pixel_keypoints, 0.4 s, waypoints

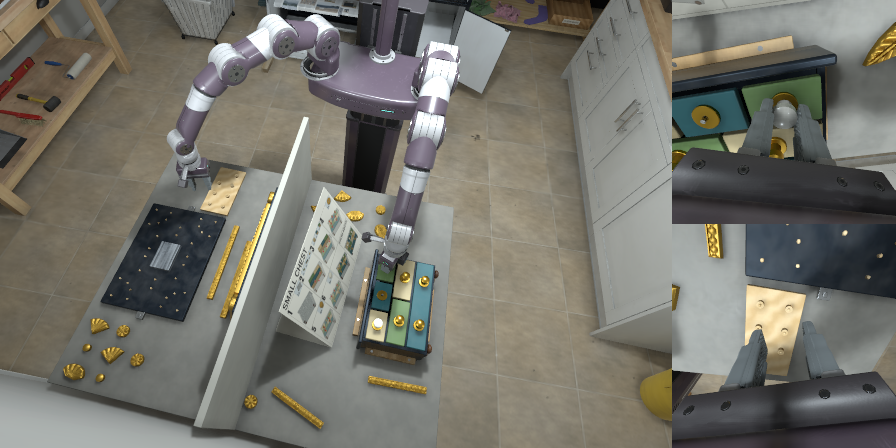R -474 -136 1326, -3 50 87, -99 8 -9, 42. L 169 133 1220, -2 49 87, 54 -73 42, 26. Base. Camera 1255, 3 -49 -87

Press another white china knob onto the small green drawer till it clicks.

R355410499374441500357443500 L557538506552557501549565510 B500500500
